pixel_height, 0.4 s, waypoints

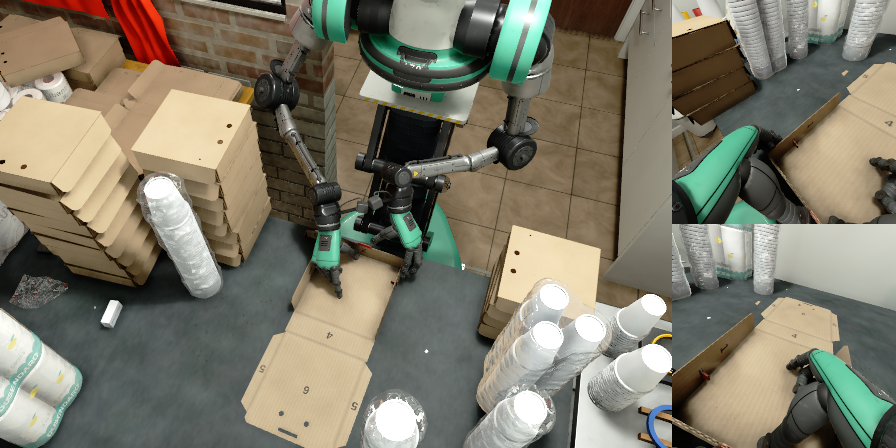R 8 1180 628, 39 91 -16, -36 -1 -93, 71, tips 16 -13 122, 15 102 125, 7 44 74, -10 40 66, -22 39 59. L 115 1149 659, -40 90 -20, -72 -17 67, 96, tips 18 9 122, 21 -99 126, 4 -106 125, -13 -107 121, -29 -104 102. Base. Camera 1192, -1 83 55, 100 2 0

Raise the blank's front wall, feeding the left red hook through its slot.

R346268049501502500493t498503502i500496501m500500500r500500500l500500500 L391250073500499500500t498503501i500500500m500500500r501500501 B500500500
